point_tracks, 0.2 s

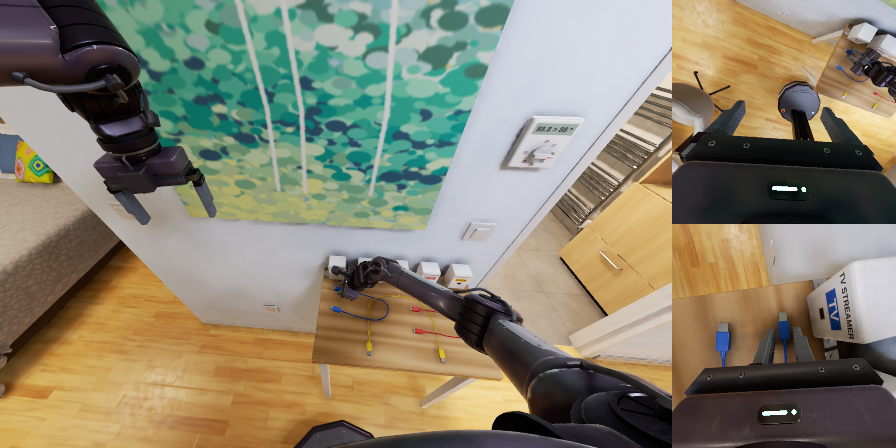R 21 256 888, -37 44 82, 20 -82 53, 25. L -301 -20 426, 0 73 69, 99 -12 12, 110. Base. Camera 820, 0 -72 -69
0: (353.6, 280.7, 0.791)
1: (339.1, 293.2, 0.876)
2: (341.3, 282.1, 0.901)
10: (138.6, 153.0, 0.343)
11: (212.7, 208.6, 0.434)
12: (139.3, 216.2, 0.418)
base: (0.000, 0.000, 0.000)

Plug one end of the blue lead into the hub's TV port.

0: (353.7, 280.7, 0.789)
1: (339.9, 290.2, 0.882)
2: (340.8, 285.2, 0.893)
10: (138.4, 152.9, 0.342)
11: (212.7, 208.6, 0.433)
12: (139.1, 216.3, 0.417)
